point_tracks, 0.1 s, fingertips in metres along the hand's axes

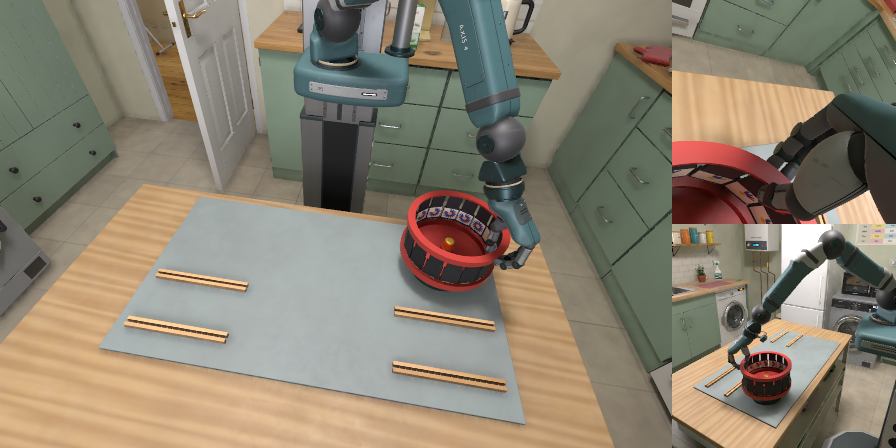R 327 61 663, -12 64 76, 54 68 -49, 13, tips 14 30 125, 22 58 126, 4 58 125. Base. Camera 1479, 5 -69 -72
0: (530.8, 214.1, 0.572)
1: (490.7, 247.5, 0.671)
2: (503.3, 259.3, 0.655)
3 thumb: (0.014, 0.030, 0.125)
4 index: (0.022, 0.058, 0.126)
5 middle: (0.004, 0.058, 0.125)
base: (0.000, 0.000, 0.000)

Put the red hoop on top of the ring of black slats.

0: (531.0, 214.2, 0.572)
1: (493.2, 249.8, 0.668)
2: (500.9, 257.0, 0.658)
3 thumb: (0.014, 0.035, 0.123)
4 index: (0.021, 0.055, 0.125)
5 middle: (0.004, 0.056, 0.124)
